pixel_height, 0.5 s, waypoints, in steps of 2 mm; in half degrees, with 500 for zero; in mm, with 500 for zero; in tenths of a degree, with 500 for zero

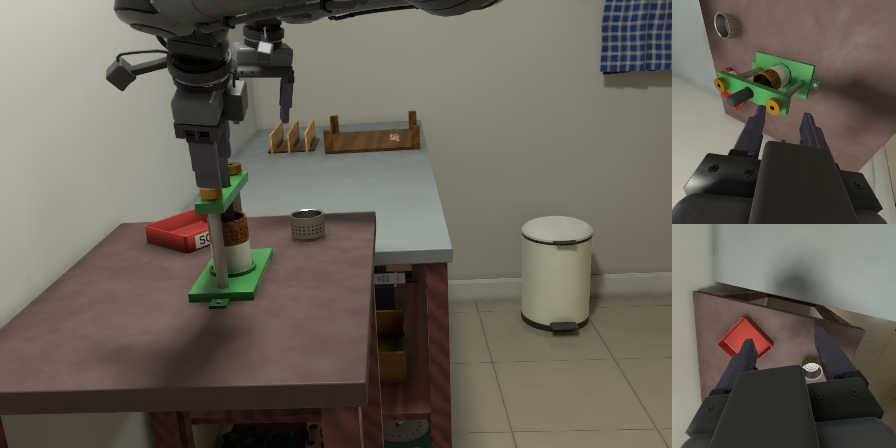R -147 193 1253, -15 98 14, 95 10 31, 77. L -163 185 851, -8 88 46, -14 45 -88, 47. Base. Camera 1231, -2 31 95, 100 7 0

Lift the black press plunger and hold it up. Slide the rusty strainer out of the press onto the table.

R286157491535435509500 L215147529520413456501 B500500500
